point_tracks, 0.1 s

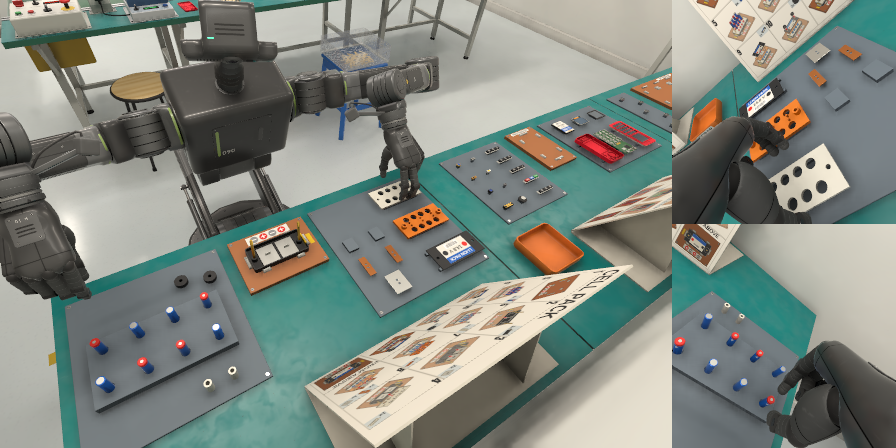R -385 90 549, -5 66 75, 50 67 -55, 10, tips 15 29 125, 15 65 126, 6 43 74, -10 40 66, -21 39 60. L 143 -98 884, -5 66 75, -51 -66 55, 73, tips 15 -3 124, 24 -91 126, 6 -91 125, -10 -40 66, -21 -39 59. Base. Camera 639, 5 -66 -75
0: (37.3, 231.8, 0.459)
1: (80.9, 274.9, 0.557)
2: (83.2, 289.8, 0.540)
3: (0.015, 0.029, 0.125)
4: (0.015, 0.065, 0.126)
5: (0.006, 0.043, 0.074)
6: (-0.010, 0.040, 0.066)
7: (-0.021, 0.039, 0.060)
10: (402.2, 142.4, 0.794)
11: (382.1, 171.9, 0.910)
12: (404.8, 194.7, 0.858)
13: (0.015, -0.003, 0.124)
14: (0.024, -0.091, 0.126)
15: (0.006, -0.091, 0.125)
16: (-0.010, -0.040, 0.066)
17: (-0.021, -0.039, 0.059)
base: (0.000, 0.000, 0.000)

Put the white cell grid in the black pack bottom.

0: (37.2, 232.1, 0.459)
1: (80.9, 275.1, 0.557)
2: (83.2, 290.1, 0.540)
3: (0.015, 0.028, 0.125)
7: (-0.021, 0.039, 0.059)
10: (403.4, 142.1, 0.797)
11: (383.3, 171.5, 0.912)
12: (405.9, 194.1, 0.861)
14: (0.024, -0.091, 0.125)
17: (-0.022, -0.039, 0.059)
